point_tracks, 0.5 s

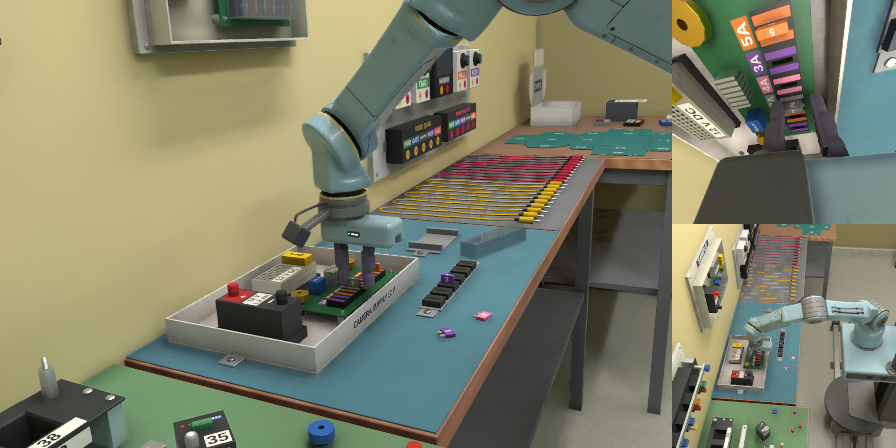R 16 72 862, 6 96 27, 87 9 -49, 26. Base. Camera 342, -6 -96 -27
0: (341.9, 190.5, 0.830)
1: (332.1, 273.2, 0.874)
2: (361.5, 277.5, 0.851)
base: (0.000, 0.000, 0.000)

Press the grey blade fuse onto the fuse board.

0: (339.9, 185.6, 0.829)
1: (329.9, 268.5, 0.874)
2: (360.1, 272.8, 0.850)
